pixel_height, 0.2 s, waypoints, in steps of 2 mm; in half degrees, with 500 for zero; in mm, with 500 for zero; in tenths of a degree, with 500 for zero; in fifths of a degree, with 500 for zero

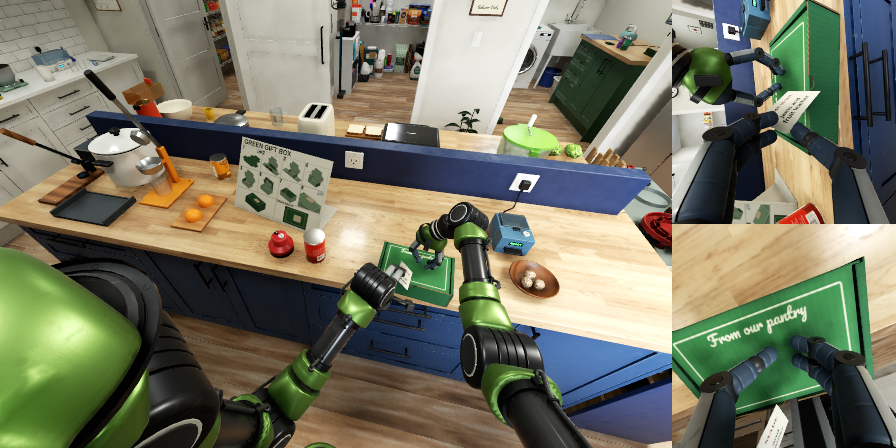R 285 715 542, 3 100 0, 84 -3 -54, 14, tips 0 -16 145, 12 15 147, -12 15 147. L 173 665 448, 51 47 72, -27 88 -39, 13, tips 0 15 146, 12 -15 146, -12 -14 146. Base. Head 25 45. Camera 1718, 0 71 71, 100 0 0

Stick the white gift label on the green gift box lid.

R426259509500500500501t500500500i500501500m500500500 L395276526500500500501t500501499i500500500m500500500 B500500500 E499500
